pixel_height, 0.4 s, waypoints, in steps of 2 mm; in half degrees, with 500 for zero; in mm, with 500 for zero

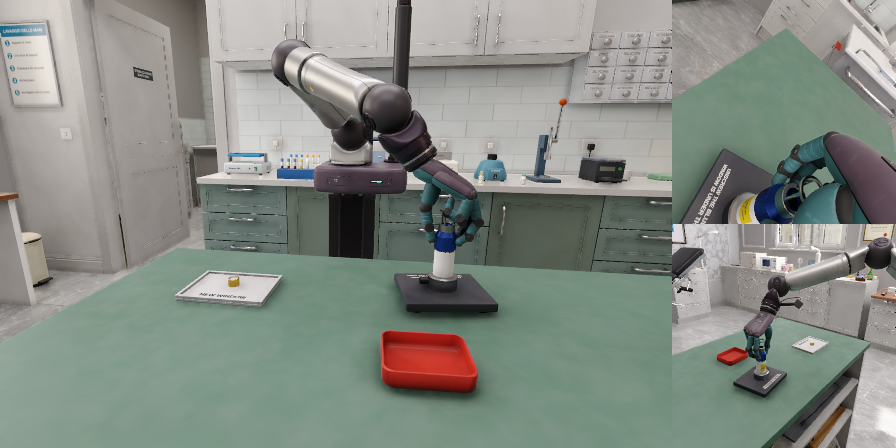R 191 174 598, -2 100 -1, 99 2 -11, 28, tips 17 25 124, 24 67 125, 6 68 125, -10 42 56, -22 42 51. Camera 1131, 0 25 97, 100 -1 0

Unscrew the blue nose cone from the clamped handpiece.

R445235478501424498485t500521494i499491498m501492497r500500500l501500500
